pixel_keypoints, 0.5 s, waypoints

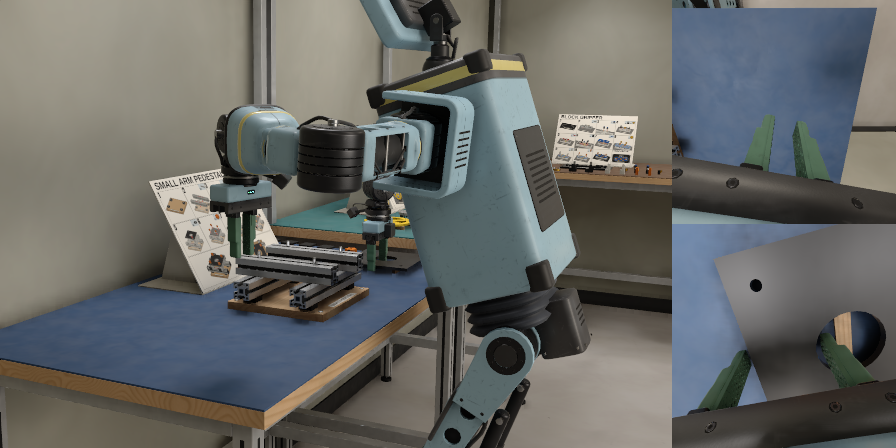R 112 107 2301, -1 98 17, 40 -15 90, 76. L -169 46 1522, -1 98 17, -62 13 -77, 22. Base. Camera 525, 1 -98 -17

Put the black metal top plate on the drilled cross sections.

R542493500535562504545554496 L405438500
